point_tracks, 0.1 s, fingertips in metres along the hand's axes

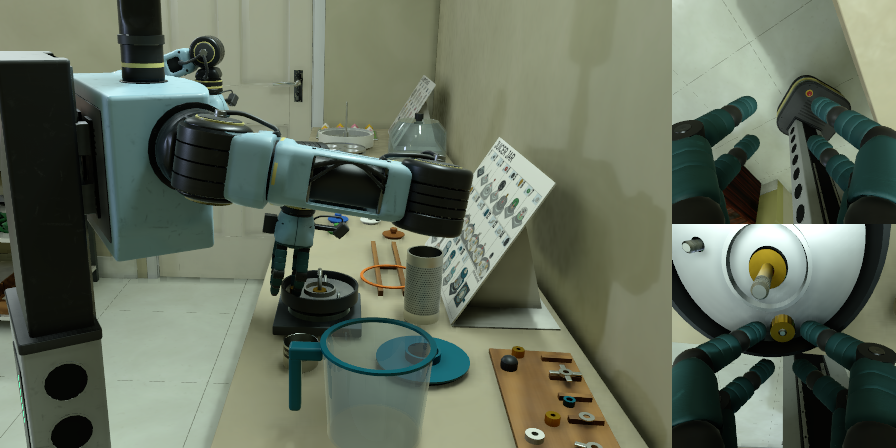R -87 106 1139, -17 94 28, 11 30 -95, 26, tips 18 -21 130, 19 21 130, -19 15 131, -19 -16 131. L -278 -156 1464, -2 95 30, 85 18 -50, 42, tips 18 29 131, 19 -29 131, -19 -29 131, -19 29 131. Base. Camera 521, 2 -95 -31
0: (295.2, 218.4, 1.105)
1: (284.2, 279.0, 1.160)
2: (285.1, 289.3, 1.117)
3 thumb: (0.018, -0.021, 0.130)
4 index: (0.019, 0.021, 0.130)
5 middle: (-0.019, 0.015, 0.131)
6 ring: (-0.019, -0.016, 0.131)
10: (208.2, 98.6, 1.428)
11: (220.9, 154.7, 1.449)
12: (199.9, 151.3, 1.480)
13 thumb: (0.018, 0.029, 0.131)
14 index: (0.019, -0.029, 0.131)
15 middle: (-0.019, -0.029, 0.131)
16 ring: (-0.019, 0.029, 0.131)
base: (0.000, 0.000, 0.000)

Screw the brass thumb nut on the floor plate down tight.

0: (295.5, 218.0, 1.105)
1: (284.5, 278.6, 1.160)
2: (285.4, 288.7, 1.118)
3 thumb: (0.018, -0.021, 0.131)
4 index: (0.019, 0.020, 0.131)
5 middle: (-0.019, 0.019, 0.131)
6 ring: (-0.019, -0.018, 0.131)
10: (208.1, 98.6, 1.428)
11: (221.0, 154.7, 1.449)
12: (199.8, 151.3, 1.480)
15 middle: (-0.019, -0.030, 0.131)
